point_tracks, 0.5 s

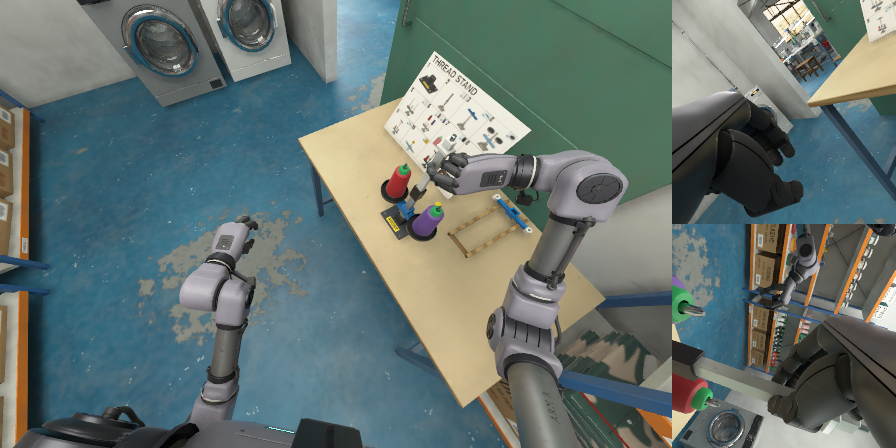R 233 -130 513, -47 -53 71, -85 48 -20, 8, tips 15 36 124, 21 59 126, 5 58 125, -12 43 55, -28 40 51. L -247 31 661, 1 -4 100, -10 99 4, 25, tips 15 -27 124, 22 -67 125, 5 -67 125, -11 -40 66, -27 -38 59. Base. Head 9 67. Camera 739, 0 -40 -92
0: (485.9, 188.5, 0.429)
1: (441.2, 163.7, 0.516)
2: (431.9, 168.9, 0.511)
3: (0.015, 0.036, 0.124)
4: (0.021, 0.059, 0.126)
5: (0.005, 0.058, 0.125)
6: (-0.012, 0.043, 0.055)
7: (-0.028, 0.040, 0.051)
10: (231.9, 237.8, 0.541)
11: (250.4, 241.2, 0.661)
12: (251.8, 226.1, 0.660)
13: (0.015, -0.027, 0.124)
14: (0.022, -0.067, 0.125)
15: (0.005, -0.067, 0.125)
16: (-0.011, -0.040, 0.066)
17: (-0.027, -0.038, 0.059)
base: (0.000, 0.000, 0.000)
head: (0.160, 1.163)

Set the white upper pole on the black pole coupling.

0: (483.1, 191.0, 0.437)
1: (438.2, 166.8, 0.523)
2: (431.7, 170.5, 0.519)
3: (0.018, 0.058, 0.115)
4: (0.020, 0.045, 0.121)
5: (0.005, 0.048, 0.120)
6: (-0.012, 0.043, 0.056)
7: (-0.027, 0.040, 0.051)
10: (231.9, 237.8, 0.540)
11: (250.4, 241.1, 0.661)
12: (251.8, 226.1, 0.660)
16: (-0.012, -0.041, 0.066)
